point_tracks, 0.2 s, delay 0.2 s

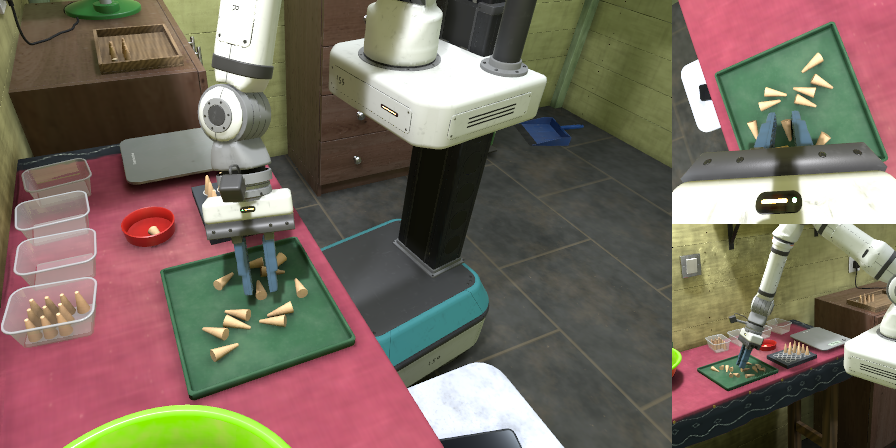R -102 79 648, 10 97 23, -99 13 -9, 22. Base. Camera 506, 4 -78 -62
0: (246.4, 194.6, 0.620)
1: (274.9, 280.0, 0.650)
2: (243.7, 284.3, 0.646)
base: (0.000, 0.000, 0.000)

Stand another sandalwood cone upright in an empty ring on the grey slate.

0: (214.4, 184.5, 0.633)
1: (263.9, 262.2, 0.646)
2: (244.0, 267.3, 0.668)
